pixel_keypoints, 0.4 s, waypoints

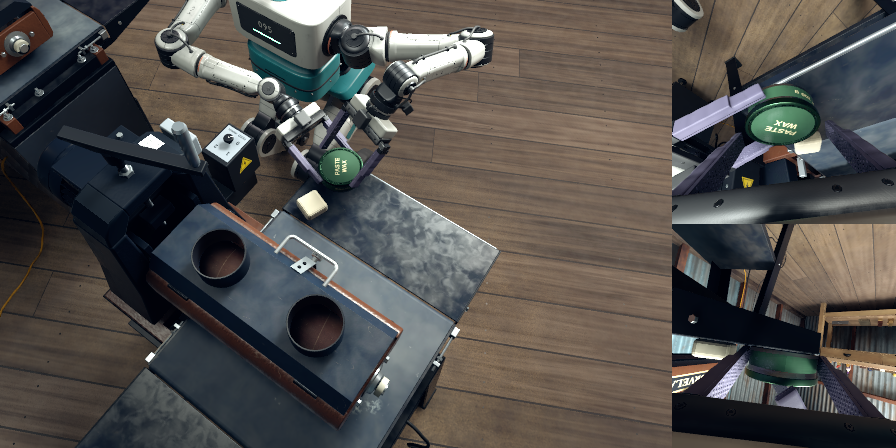R -3 -150 1270, 64 77 -3, 74 -60 30, 105. L 10 -153 1227, -51 65 56, 55 75 -38, 128. Camera 1914, 0 -45 -90

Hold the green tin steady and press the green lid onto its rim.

R469360500482431501514394499 L529351492519436493487375493
